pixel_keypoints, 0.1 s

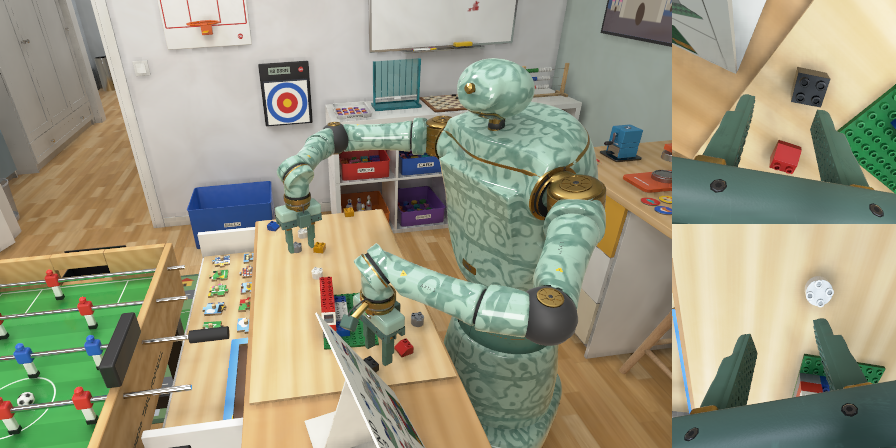R -94 58 1236, 3 87 49, 89 -24 39, 48. L 88 263 952, 5 87 50, -54 -39 74, 48. Base. Camera 780, -4 -87 -49

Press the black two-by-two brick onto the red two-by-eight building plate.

R454458539448521536469510540 L533625520524677518543704520 B500500500
